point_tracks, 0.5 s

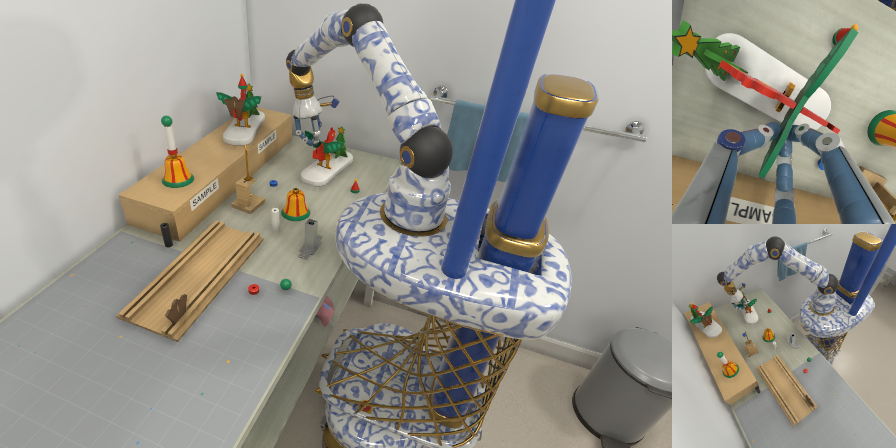R -75 -272 1420, 14 82 55, -49 54 -68, 2, tips 0 -13 147, 6 5 146, -6 5 146. Base. Camera 766, 6 -79 -61
0: (305.6, 104.4, 1.353)
1: (313.9, 138.6, 1.427)
2: (310.3, 141.5, 1.412)
3: (0.000, -0.013, 0.147)
4: (0.006, 0.005, 0.146)
5: (-0.006, 0.005, 0.146)
base: (0.000, 0.000, 0.000)

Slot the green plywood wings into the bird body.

0: (305.6, 104.4, 1.353)
1: (314.4, 138.2, 1.429)
2: (309.8, 141.9, 1.410)
3: (0.000, -0.016, 0.147)
4: (0.008, 0.007, 0.147)
5: (-0.008, 0.006, 0.147)
